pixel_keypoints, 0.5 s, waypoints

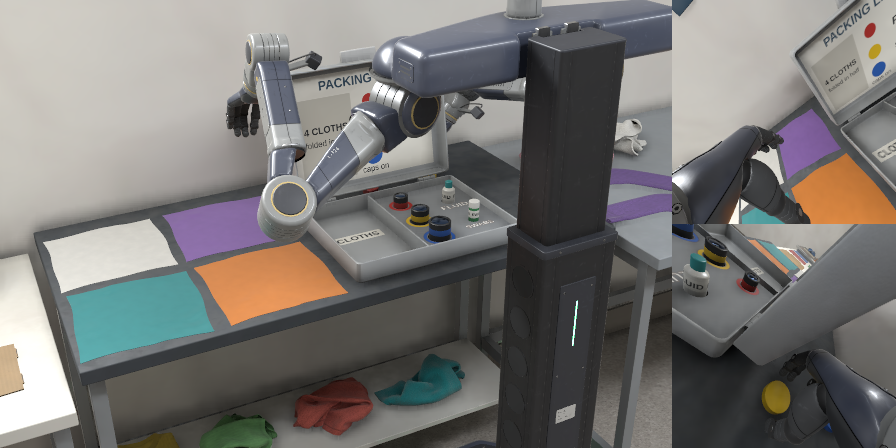R 236 -139 2263, 1 90 44, -92 19 -35, 62, tips 15 9 124, 24 86 126, 6 86 125, -10 40 66, -21 39 59. L -150 -169 1749, 3 89 45, 43 39 -81, 96, tips 15 12 123, 21 -106 124, 4 -106 125, -13 -107 122, -28 -104 102. Base. Camera 924, -3 -89 -45

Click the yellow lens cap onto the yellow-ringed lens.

R591357502603418501577425502t500502500i499498500m500497500l500500500 L420286500435386500414359500 B500500500
